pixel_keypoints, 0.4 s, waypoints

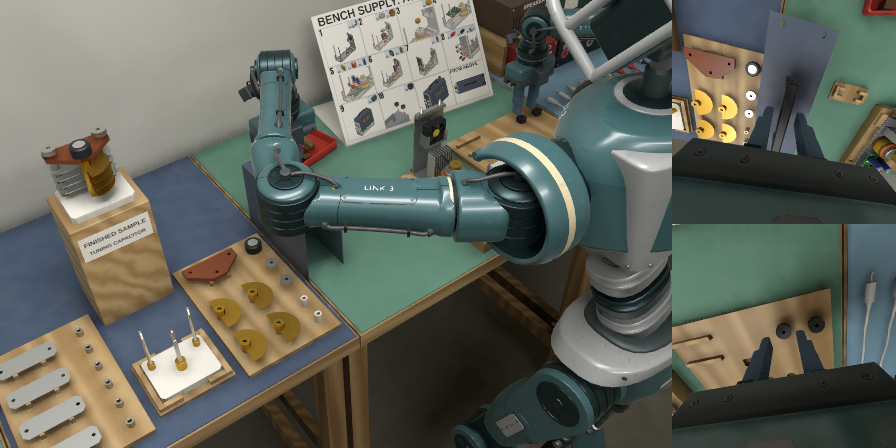R 437 -274 1704, 4 74 67, 82 -40 40, 34. L -90 -102 1358, 4 74 67, 82 -41 40, 30. Base. Camera 1001, -4 -74 -67

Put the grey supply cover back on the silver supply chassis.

R693254500677329500694317500 L446346508463419508440434508 B500500500
